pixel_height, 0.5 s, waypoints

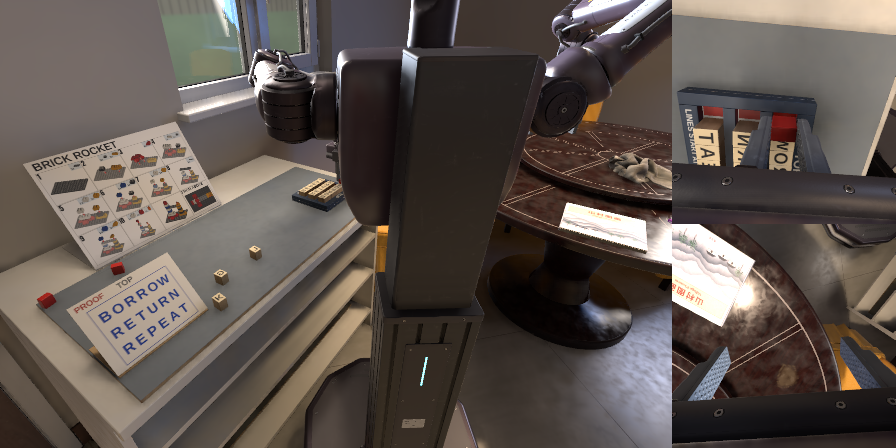R 604 303 967, 0 100 0, -100 0 -3, 110. L 20 518 1117, 0 100 0, 83 0 -56, 24. Base. Camera 582, -1 53 85, 100 1 0

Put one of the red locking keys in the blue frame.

R551128279 L342181049500500500476 B500500500
